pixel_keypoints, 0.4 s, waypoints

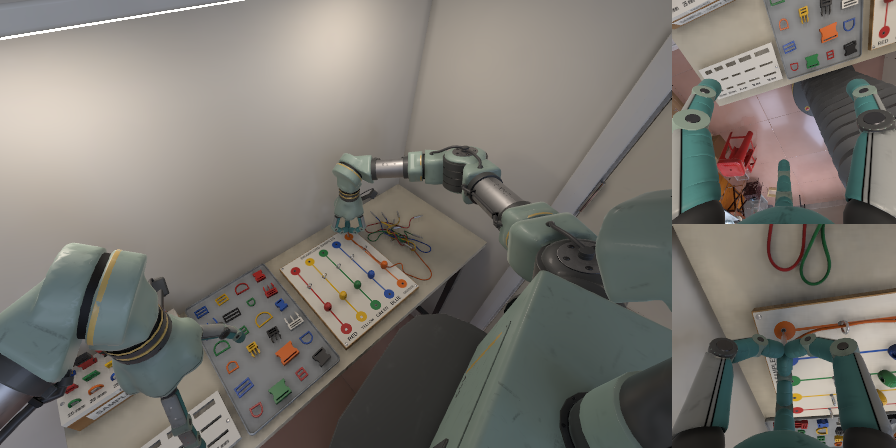R 38 21 981, 0 69 73, 3 73 -69, 0, tips 0 -9 132, 8 5 133, -5 4 131. L -204 223 433, 1 69 73, 62 -57 54, 142, tips 0 82 147, 71 -41 147, -71 -41 147. Base. Camera 1537, -1 -69 -73

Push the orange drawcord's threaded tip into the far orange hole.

R512468501510508498511512504t500502499i498498498m501499500 L320682501402666500302812501 B500500500
